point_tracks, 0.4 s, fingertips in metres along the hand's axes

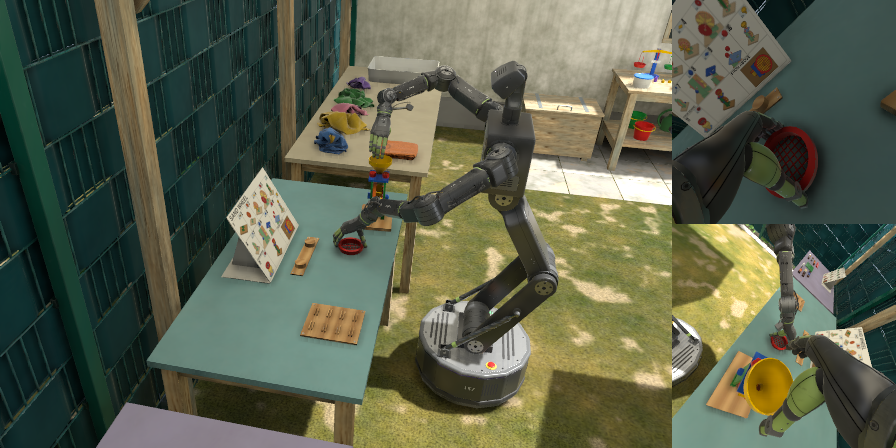R 198 -312 2387, -3 84 55, -22 53 -82, 96, tips 15 -18 120, 21 111 121, 4 112 122, -12 112 119, -28 110 98. L 59 79 2302, -2 86 52, 97 13 -19, 96, tips 15 14 122, 21 -103 125, 4 -101 125, -13 -98 122, -28 -98 106. Base. Camera 1282, 2 -85 -52
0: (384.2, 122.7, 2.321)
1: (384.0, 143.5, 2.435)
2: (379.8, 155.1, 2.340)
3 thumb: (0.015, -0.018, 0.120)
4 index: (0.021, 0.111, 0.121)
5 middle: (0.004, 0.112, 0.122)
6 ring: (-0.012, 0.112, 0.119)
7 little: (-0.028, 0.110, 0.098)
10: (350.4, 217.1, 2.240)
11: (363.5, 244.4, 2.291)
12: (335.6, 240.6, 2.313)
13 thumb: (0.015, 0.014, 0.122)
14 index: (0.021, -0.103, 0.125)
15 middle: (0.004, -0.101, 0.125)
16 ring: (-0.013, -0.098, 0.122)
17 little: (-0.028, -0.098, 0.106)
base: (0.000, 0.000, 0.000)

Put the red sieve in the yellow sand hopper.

0: (384.1, 122.7, 2.321)
1: (383.9, 143.5, 2.435)
2: (379.7, 155.1, 2.340)
3 thumb: (0.015, -0.019, 0.120)
4 index: (0.021, 0.112, 0.121)
5 middle: (0.004, 0.113, 0.122)
6 ring: (-0.012, 0.112, 0.118)
7 little: (-0.029, 0.111, 0.098)
10: (350.8, 208.8, 2.221)
11: (362.7, 236.4, 2.273)
12: (337.0, 232.8, 2.293)
13 thumb: (0.014, -0.010, 0.128)
14 index: (0.020, -0.093, 0.128)
15 middle: (0.004, -0.094, 0.126)
16 ring: (-0.012, -0.094, 0.122)
17 little: (-0.028, -0.098, 0.105)
